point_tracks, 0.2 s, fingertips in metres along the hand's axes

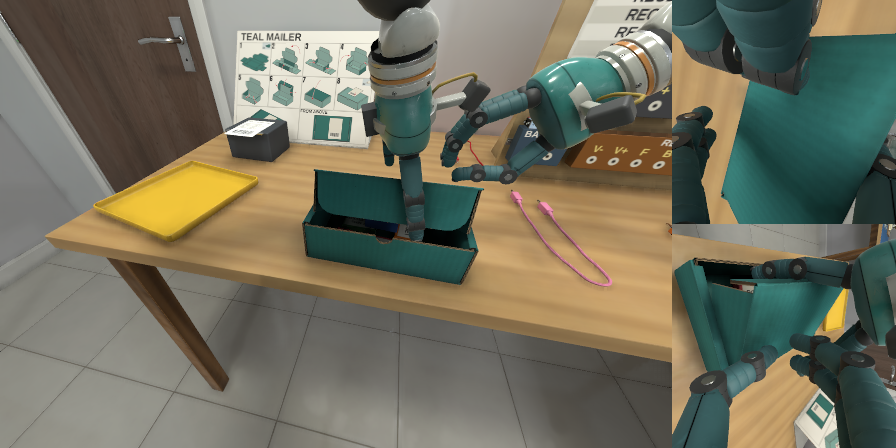R 159 -79 323, -75 41 52, -62 -71 -32, 11, tips 0 -15 146, 12 13 147, -12 13 147. L 98 -49 353, 23 59 78, 2 79 -61, 126, tips 0 75 145, 12 -74 146, -12 -74 146. Base. Head 12 38. Camera 271, 0 -79 -62
0: (572.9, 99.7, 0.260)
1: (463.0, 171.2, 0.328)
2: (452.1, 152.4, 0.318)
3 thumb: (0.000, -0.015, 0.146)
4 index: (0.012, 0.013, 0.147)
5 middle: (-0.012, 0.013, 0.147)
10: (402.0, 108.6, 0.260)
11: (415.0, 230.3, 0.309)
12: (395.5, 155.9, 0.398)
13 thumb: (0.000, 0.075, 0.145)
14 index: (0.012, -0.074, 0.146)
15 middle: (-0.012, -0.074, 0.146)
base: (0.000, 0.000, 0.000)
head: (0.208, 0.666)

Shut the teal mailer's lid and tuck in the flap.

0: (573.0, 108.8, 0.259)
1: (462.2, 177.5, 0.327)
2: (451.4, 158.6, 0.317)
3 thumb: (0.000, -0.014, 0.145)
10: (403.0, 110.5, 0.259)
11: (415.3, 231.8, 0.309)
12: (396.1, 156.1, 0.396)
13 thumb: (0.000, 0.077, 0.145)
14 index: (0.012, -0.074, 0.147)
15 middle: (-0.012, -0.074, 0.147)
head: (0.205, 0.667)
